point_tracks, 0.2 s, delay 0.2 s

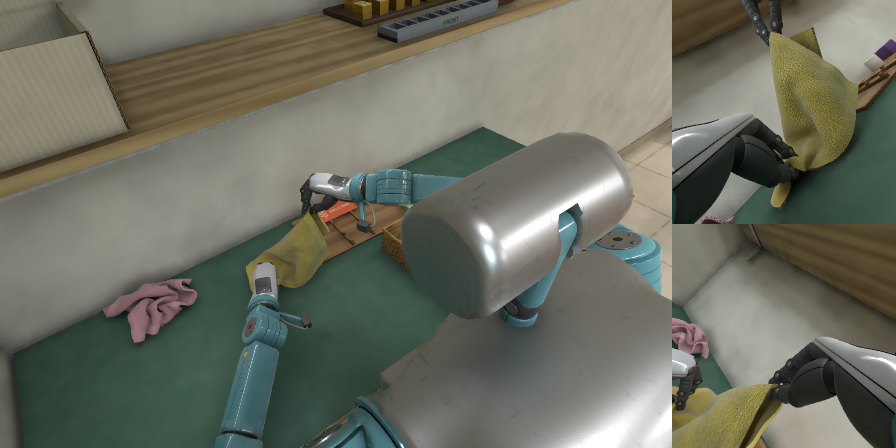R -63 -38 940, -47 46 75, -76 -64 -8, 0, tips 15 39 125, 26 48 125, 5 51 126. L -164 135 1015, -9 12 99, 19 98 -10, 0, tips 15 -36 125, 26 -49 125, 3 -50 126. Base. Camera 794, -6 -75 -66
0: (331.6, 177.8, 0.850)
1: (310.7, 209.2, 0.941)
2: (304.0, 203.6, 0.940)
3: (0.015, 0.039, 0.125)
4: (0.026, 0.048, 0.125)
5: (0.005, 0.051, 0.126)
10: (265.2, 278.2, 0.897)
11: (269.5, 281.8, 1.014)
12: (268.1, 273.8, 1.016)
13: (0.015, -0.036, 0.125)
14: (0.026, -0.049, 0.125)
15: (0.003, -0.050, 0.126)
base: (0.000, 0.000, 0.000)

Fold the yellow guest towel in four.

0: (334.5, 180.5, 0.854)
1: (313.4, 211.5, 0.945)
2: (306.7, 206.0, 0.944)
3: (0.017, 0.063, 0.116)
4: (0.020, 0.036, 0.119)
5: (0.005, 0.044, 0.122)
10: (262.0, 269.2, 0.862)
11: (266.6, 274.1, 0.980)
12: (265.1, 265.8, 0.982)
13: (0.017, -0.060, 0.117)
14: (0.019, -0.035, 0.119)
15: (0.004, -0.042, 0.122)
